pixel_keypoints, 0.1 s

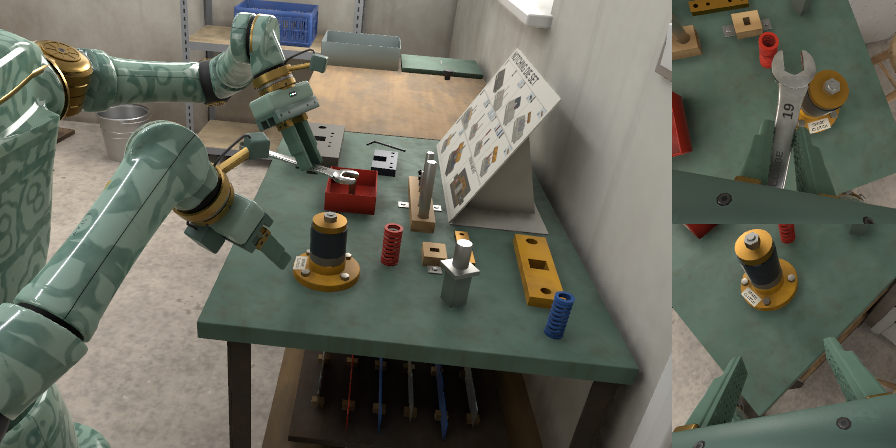R -102 30 773, 34 46 82, 78 35 -52, 74. L -44 -105 969, 40 90 17, -53 38 -76, 20. Base. Camera 535, 7 -88 -48

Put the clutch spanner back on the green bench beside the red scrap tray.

R375466500 L467309524499407543502401529
